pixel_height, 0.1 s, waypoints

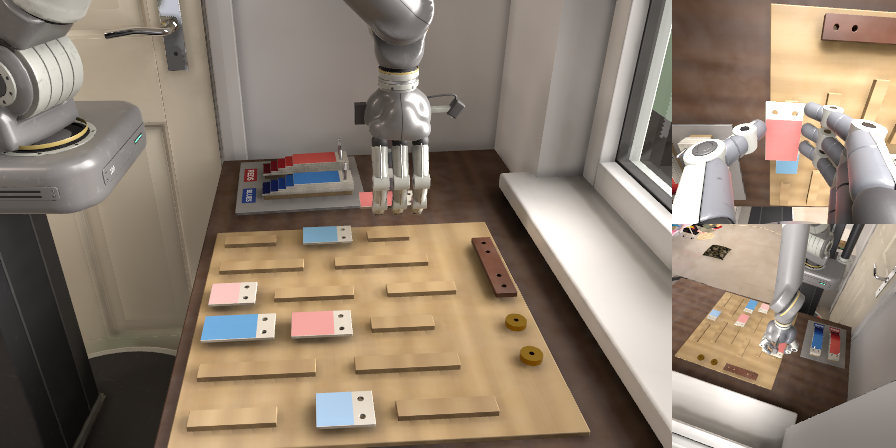R 85 463 898, 0 100 -1, 4 -1 -100, 47, tips 0 -36 175, 30 34 178, 0 34 178, -30 33 178. Camera 548, -1 50 87, 100 2 0

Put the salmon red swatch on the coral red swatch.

R374165105500500501486t500504499i500499500m500498499r500498499
